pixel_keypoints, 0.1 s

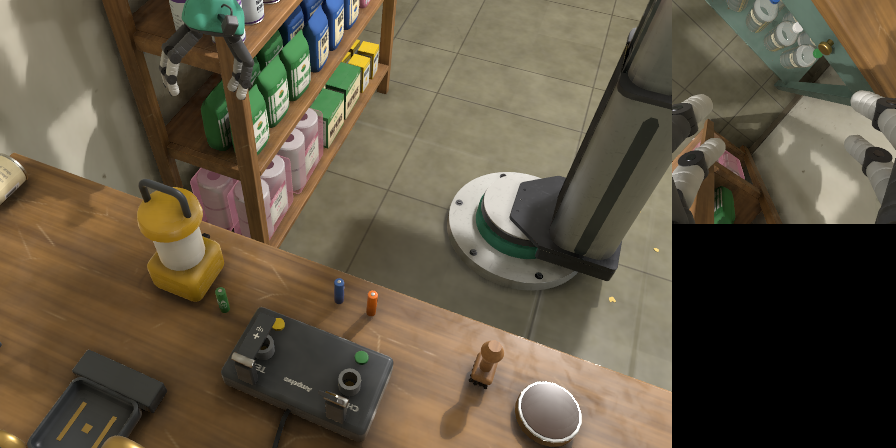R -217 -229 983, -23 84 48, -86 5 -51, 97, tips 18 -58 147, 18 55 147, -18 55 147, -18 -55 147. Camera 747, 0 -62 -78

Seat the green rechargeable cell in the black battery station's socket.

R388190482404310471339291481t500504500i500495500m500495500r500505500
